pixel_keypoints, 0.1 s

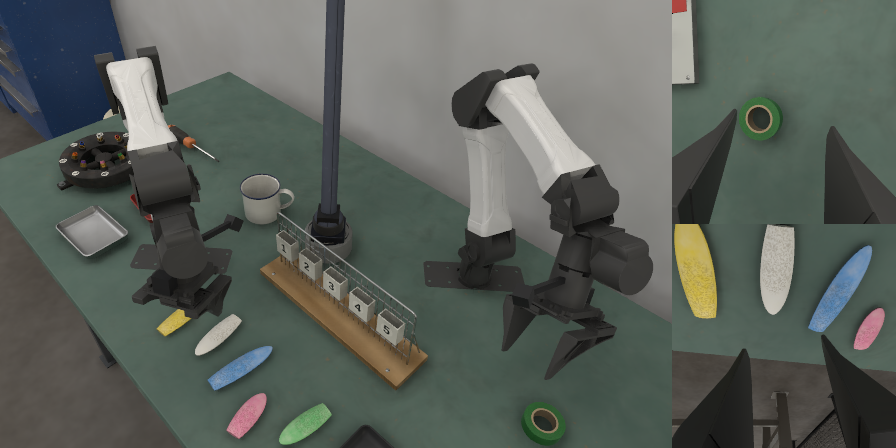R -220 132 846, -4 87 48, 95 19 -26, 60. L 282 197 759, -20 95 26, -52 -32 79, 75. Camera 1633, 1 -73 -68

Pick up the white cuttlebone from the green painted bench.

R378523528361599534403623527
